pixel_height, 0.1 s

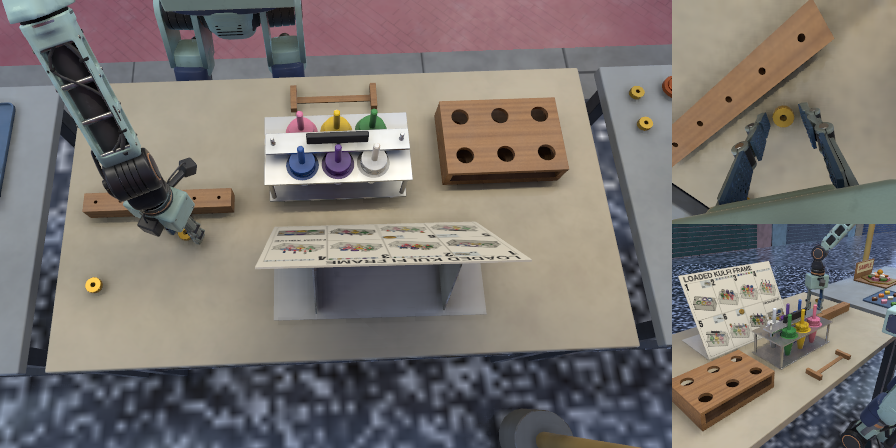R -303 996 319, 0 100 0, 94 0 -34, 47. Base. Camera 1022, 1 95 32, 100 -1 0

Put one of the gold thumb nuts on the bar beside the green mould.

R183230026500500500474 B500500500
